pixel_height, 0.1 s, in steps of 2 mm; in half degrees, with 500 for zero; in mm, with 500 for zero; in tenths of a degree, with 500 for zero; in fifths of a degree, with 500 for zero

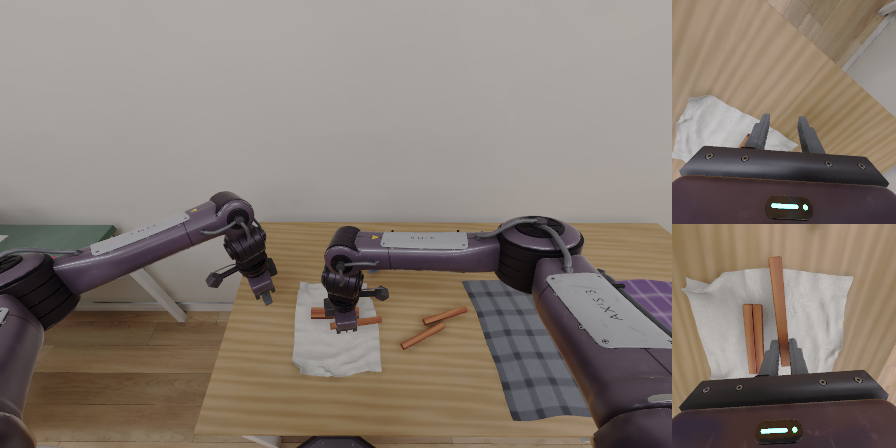R 18 652 280, 1 100 0, 13 0 -99, 13. L -190 611 343, 0 100 0, -51 0 86, 40. Base. Head 0 45. Camera 1534, 0 71 70, 100 0 0

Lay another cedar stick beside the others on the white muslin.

R327315440500510501496 L264292461500500500500 E500500
